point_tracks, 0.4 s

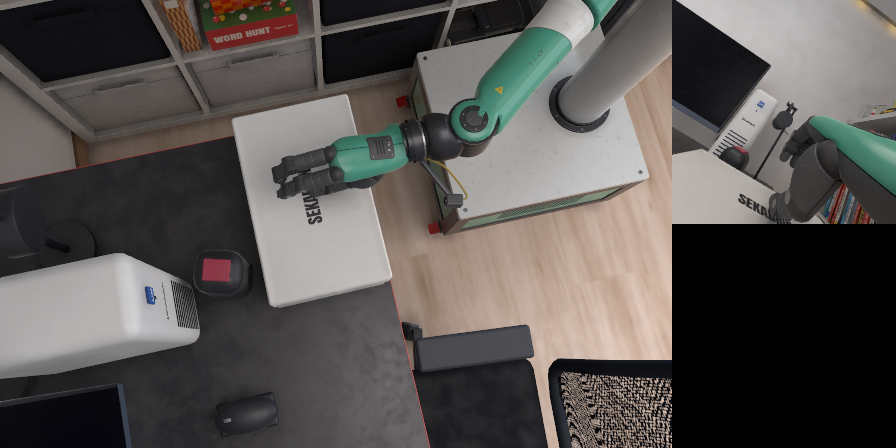R -51 -56 964, -76 29 58, -61 -2 -79, 54, tips 22 21 153, 30 95 155, 6 95 155. Camera 1840, 0 -19 -98
0: (363.1, 159.1, 0.894)
1: (317.1, 188.1, 0.993)
2: (285.6, 184.8, 0.935)
3: (0.022, 0.021, 0.153)
4: (0.030, 0.095, 0.155)
5: (0.006, 0.095, 0.155)

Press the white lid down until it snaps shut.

0: (362.4, 163.0, 0.913)
1: (317.3, 191.0, 1.012)
2: (286.4, 188.0, 0.954)
